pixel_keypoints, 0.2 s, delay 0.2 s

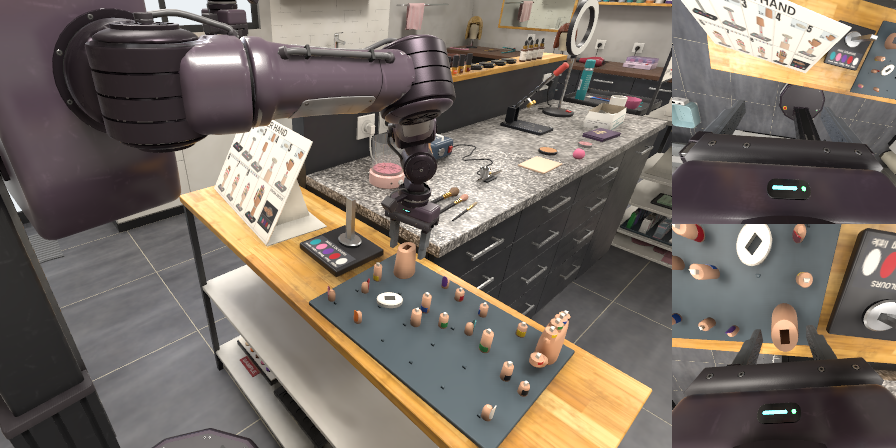R 166 55 929, -1 86 50, -77 -33 55, 63. L -246 -361 928, -1 86 50, 71 36 -60, 110. Base. Camera 1437, 1 -86 -51

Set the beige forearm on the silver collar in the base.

R575473507584549509556531505 L387179500 B500500500
